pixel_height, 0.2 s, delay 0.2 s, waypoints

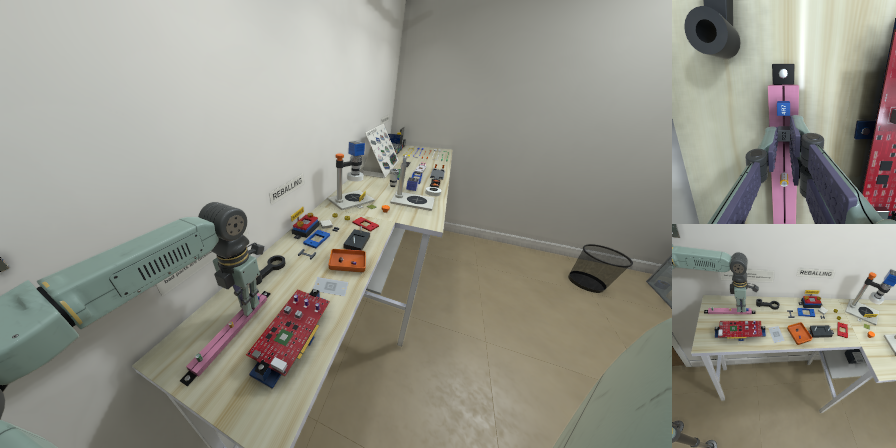R -229 485 407, 0 100 0, 90 0 -43, 12. Base. Camera 521, 0 52 86, 100 0 0

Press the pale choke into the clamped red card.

R249294071500501500488 B500500500
